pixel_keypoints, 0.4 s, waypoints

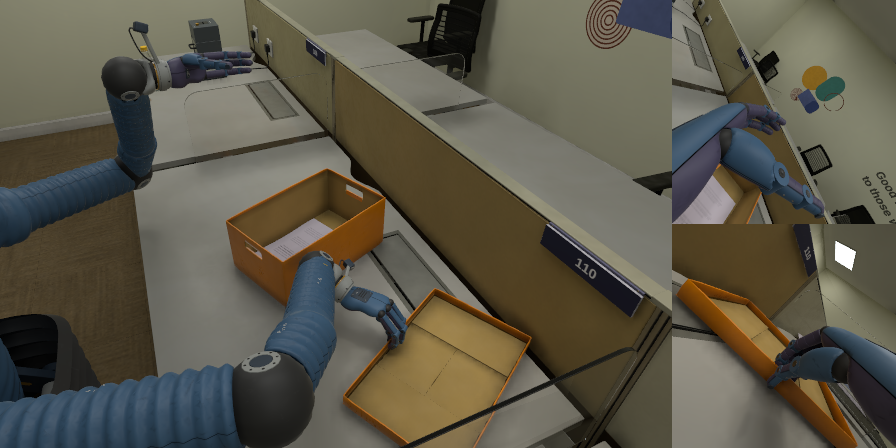R 129 261 1056, 44 84 32, 74 -13 -66, 1, tips 15 35 144, 23 52 142, 6 51 141, -11 50 138. L -216 -355 1008, 99 1 -11, -10 43 -90, 116, tips 15 27 139, 23 -111 142, 6 -111 142, -11 -112 137. Camera 877, -1 -79 -61

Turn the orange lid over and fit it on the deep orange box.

R525578468546642467550642471t502519498i498488495m500496498r500497498 L348261500390262500409252500
